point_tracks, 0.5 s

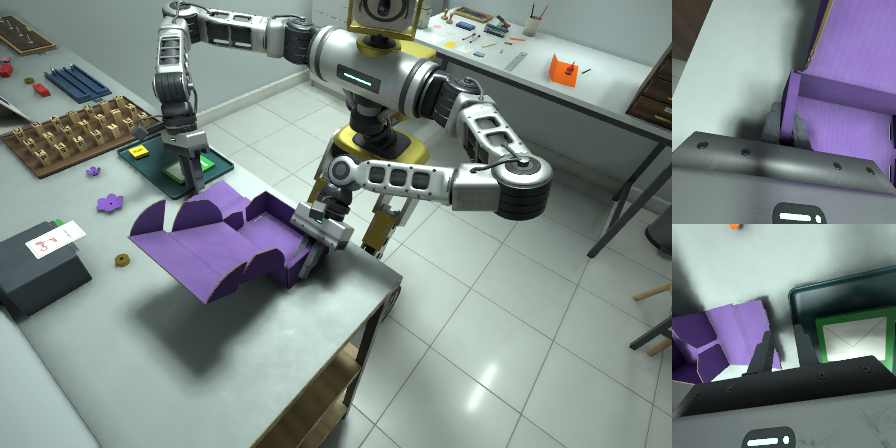R -328 -96 862, 5 89 45, -77 -25 59, 28. L -70 88 728, -44 88 17, -79 -47 39, 11. Base. Camera 618, 9 -69 -72
0: (181.3, 130.0, 0.808)
1: (199.6, 183.8, 0.848)
2: (188.2, 180.0, 0.876)
10: (326.3, 214.0, 0.708)
11: (293.6, 264.0, 0.734)
12: (305.3, 272.2, 0.721)
base: (0.000, 0.000, 0.000)

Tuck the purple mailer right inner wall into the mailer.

0: (186.3, 133.8, 0.804)
1: (204.7, 186.8, 0.841)
2: (200.3, 186.2, 0.855)
10: (326.8, 217.0, 0.712)
11: (294.4, 267.1, 0.736)
12: (305.3, 274.6, 0.725)
base: (0.000, 0.000, 0.001)
